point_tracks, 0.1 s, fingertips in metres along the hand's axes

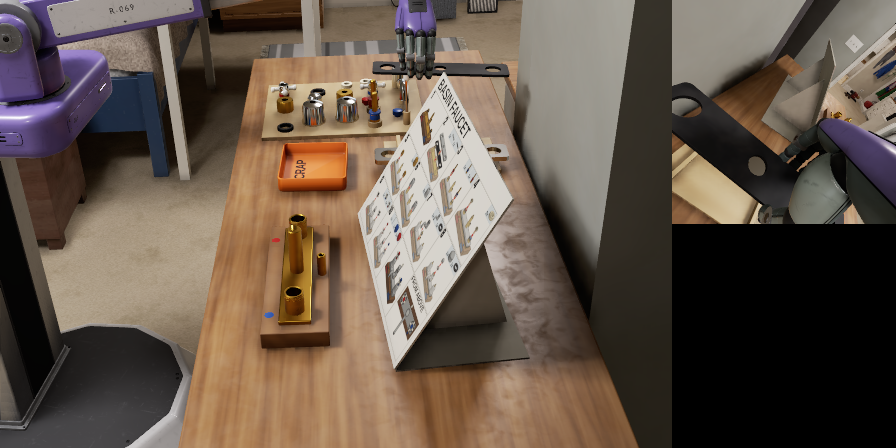R 170 -306 1694, 4 85 53, 0 53 -85, 50, tips 15 15 122, 21 80 123, 3 80 123, -13 79 119, -28 76 107. Camera 824, -4 -85 -53
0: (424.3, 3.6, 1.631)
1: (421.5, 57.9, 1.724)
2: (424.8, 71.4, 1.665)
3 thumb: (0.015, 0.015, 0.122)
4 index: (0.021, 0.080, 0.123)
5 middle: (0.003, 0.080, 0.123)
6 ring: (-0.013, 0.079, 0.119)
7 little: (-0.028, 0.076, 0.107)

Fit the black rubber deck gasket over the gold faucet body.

0: (423.2, 2.6, 1.625)
1: (420.7, 58.3, 1.712)
2: (423.6, 69.0, 1.665)
3 thumb: (0.016, 0.049, 0.111)
4 index: (0.021, 0.058, 0.120)
5 middle: (0.004, 0.067, 0.120)
6 ring: (-0.012, 0.074, 0.119)
